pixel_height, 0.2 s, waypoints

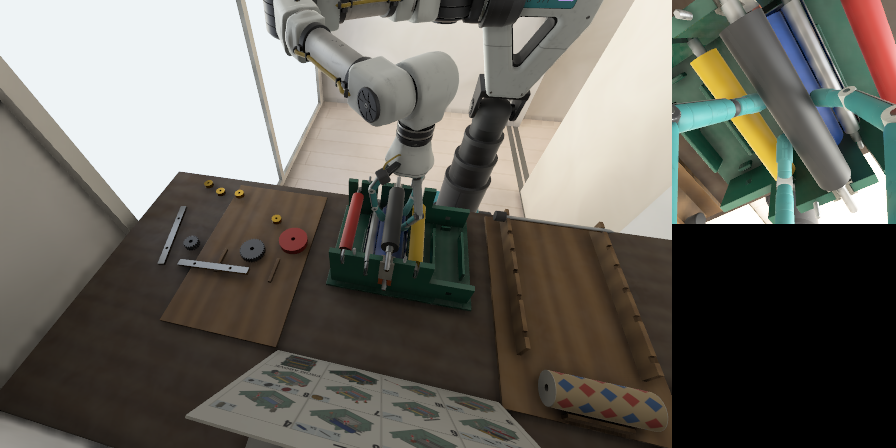R 117 514 430, -1 100 -3, -30 3 95, 41, tips 0 -24 199, 26 17 203, -22 13 199. Base. Camera 644, -3 77 63, 100 4 0

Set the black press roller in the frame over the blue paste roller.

R398217129500500500485t500505499i487491497m506499499 B500500500
